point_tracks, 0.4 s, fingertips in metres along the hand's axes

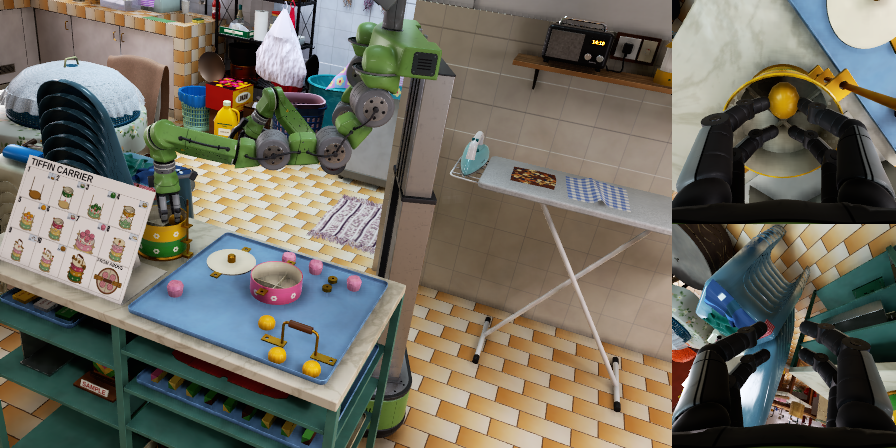R -375 -280 2217, -61 66 44, 36 72 -59, 35, tips 18 -26 147, 18 25 146, -18 25 146, -18 -26 146. L -492 -22 1750, -5 88 48, 39 46 -80, 28, tips 18 21 147, 18 -23 147, -18 -14 144, -18 13 145. Base. Camera 1761, 11 -88 -46
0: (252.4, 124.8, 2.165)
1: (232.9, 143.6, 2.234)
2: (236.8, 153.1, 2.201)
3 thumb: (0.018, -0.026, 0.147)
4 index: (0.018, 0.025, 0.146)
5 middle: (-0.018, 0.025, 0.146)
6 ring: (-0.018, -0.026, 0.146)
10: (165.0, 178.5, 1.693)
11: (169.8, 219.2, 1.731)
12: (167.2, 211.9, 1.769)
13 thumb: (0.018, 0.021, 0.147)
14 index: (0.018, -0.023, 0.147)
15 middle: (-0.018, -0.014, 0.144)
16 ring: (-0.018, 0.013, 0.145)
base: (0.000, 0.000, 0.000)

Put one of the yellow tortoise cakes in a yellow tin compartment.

0: (252.4, 124.8, 2.165)
1: (233.0, 143.6, 2.234)
2: (236.8, 153.1, 2.201)
4 index: (0.018, 0.026, 0.146)
5 middle: (-0.018, 0.026, 0.146)
10: (165.5, 184.4, 1.702)
11: (170.0, 224.8, 1.740)
12: (167.4, 217.3, 1.778)
13 thumb: (0.018, 0.022, 0.147)
14 index: (0.018, -0.024, 0.147)
15 middle: (-0.018, -0.015, 0.144)
16 ring: (-0.018, 0.014, 0.145)
